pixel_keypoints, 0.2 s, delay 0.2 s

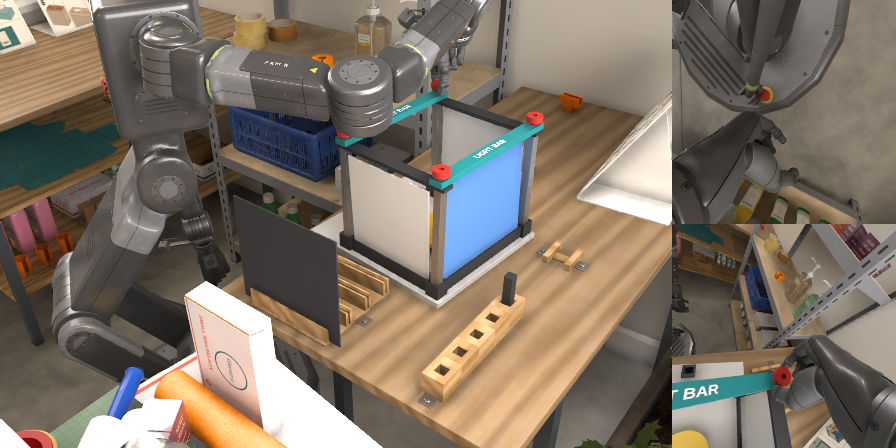R 205 -274 1398, 5 83 56, -14 -54 83, 12, tips 15 28 124, 15 67 125, 7 43 73, -10 40 65, -21 39 59. L -360 139 2050, -7 16 98, -33 -93 13, 27, tips 15 -17 124, 15 -76 126, 7 -44 74, -10 -40 66, -21 -39 59. Base. Camera 1629, -5 -83 -56

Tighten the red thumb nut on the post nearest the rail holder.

R603202500599294505604289495t501511497i502488497m500500495r500500496l501500497 L371564500373560500378579500t500500500i500501500m500500500r500500499l500500500 B500500500
